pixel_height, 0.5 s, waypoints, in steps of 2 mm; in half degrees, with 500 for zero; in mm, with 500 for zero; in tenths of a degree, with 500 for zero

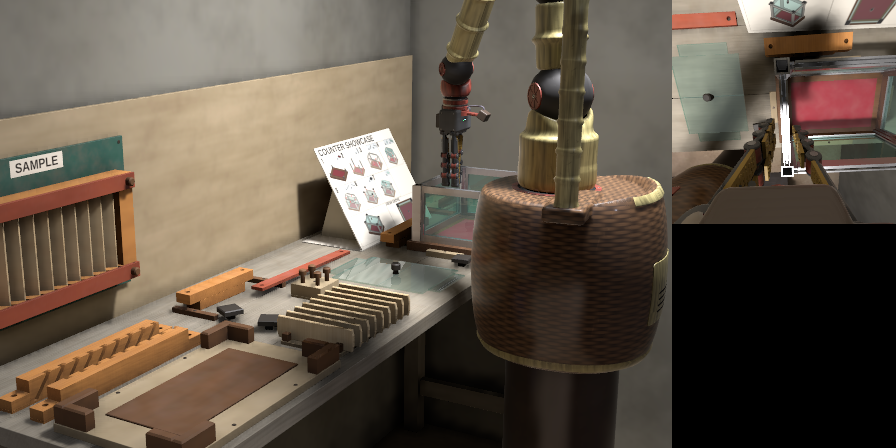R 299 497 2429, 0 100 0, 52 0 86, 28. Base. Camera 1556, 0 25 97, 100 1 0

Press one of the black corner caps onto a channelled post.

R441178534500521501512 B500500500
